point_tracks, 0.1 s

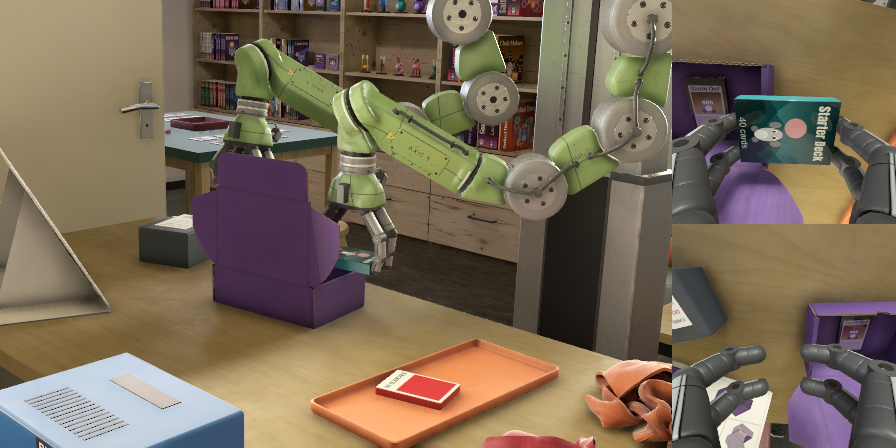R -183 -58 1699, -14 99 7, 82 15 -55, 30, tips 18 -23 130, 18 23 130, -18 23 131, -18 -23 130. L 29 57 1496, -4 97 26, 83 18 -53, 91, tips 18 56 147, 18 -51 147, -18 -51 147, -18 56 146. Base. Camera 1283, 2 -97 -24
0: (248.3, 130.7, 1.691)
1: (230.2, 191.0, 1.713)
2: (250.0, 194.5, 1.685)
3: (0.018, -0.023, 0.130)
4: (0.018, 0.023, 0.130)
5: (-0.018, 0.023, 0.131)
6: (-0.018, -0.023, 0.130)
10: (355.7, 187.5, 1.465)
11: (380.2, 263.3, 1.466)
12: (325.3, 250.3, 1.525)
13: (0.018, 0.056, 0.147)
14: (0.018, -0.051, 0.147)
15: (-0.018, -0.051, 0.147)
16: (-0.018, 0.056, 0.146)
base: (0.000, 0.000, 0.000)

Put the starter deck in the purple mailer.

0: (248.4, 130.7, 1.692)
1: (230.3, 191.1, 1.713)
2: (250.1, 194.6, 1.686)
6: (-0.018, -0.024, 0.130)
10: (327.6, 183.1, 1.490)
11: (347.2, 257.0, 1.495)
12: (301.7, 245.5, 1.547)
13: (0.018, 0.043, 0.147)
14: (0.018, -0.032, 0.146)
15: (-0.018, -0.031, 0.146)
16: (-0.018, 0.035, 0.147)
